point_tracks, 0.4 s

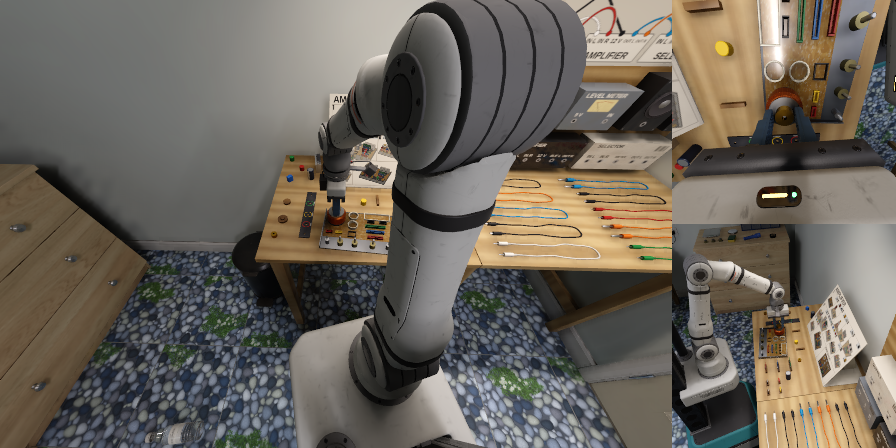R 1 -51 678, 0 64 77, -2 77 -64, 30. Base. Head -14 50. Camera 552, 0 -64 -77
0: (335.5, 173.9, 0.586)
1: (335.5, 200.2, 0.694)
2: (335.3, 212.1, 0.662)
base: (0.000, 0.000, 0.000)
head: (-0.243, 0.874)

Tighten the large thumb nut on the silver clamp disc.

0: (335.4, 173.8, 0.586)
1: (329.0, 202.1, 0.688)
2: (341.7, 209.8, 0.667)
